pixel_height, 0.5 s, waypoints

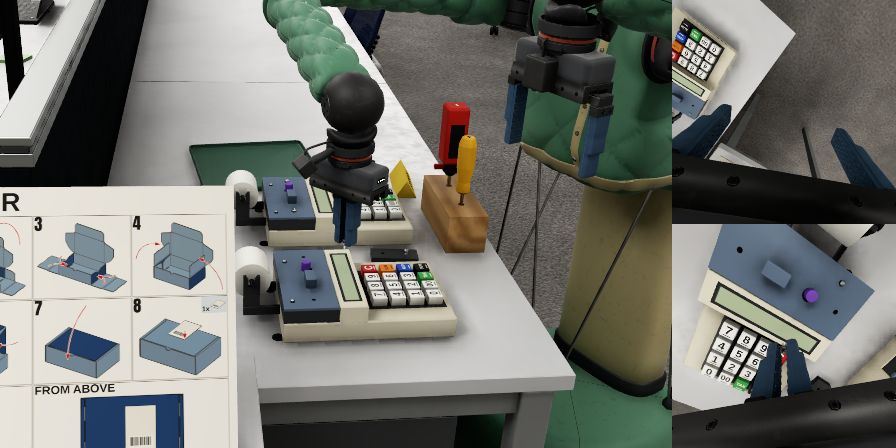R 45 594 1215, 1 100 1, -80 0 61, 8. L 268 357 986, 0 100 0, 55 0 -84, 110. Base. Camera 711, 2 43 90, 100 -5 0

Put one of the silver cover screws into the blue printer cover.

R316272102499500501493 L549148353 B500500500
